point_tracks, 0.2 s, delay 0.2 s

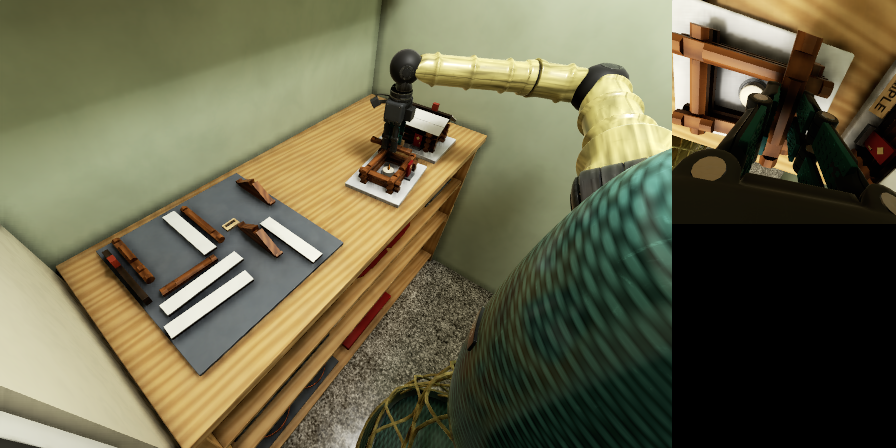R 179 -262 986, -4 69 72, 54 -60 60, 19. Base. Camera 639, 3 -69 -73
0: (397.4, 106.2, 0.900)
1: (387.9, 144.8, 0.975)
2: (393.1, 139.5, 0.998)
base: (0.000, 0.000, 0.000)

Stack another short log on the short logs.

0: (405.9, 108.8, 0.915)
1: (396.8, 146.0, 0.993)
2: (400.7, 141.7, 1.012)
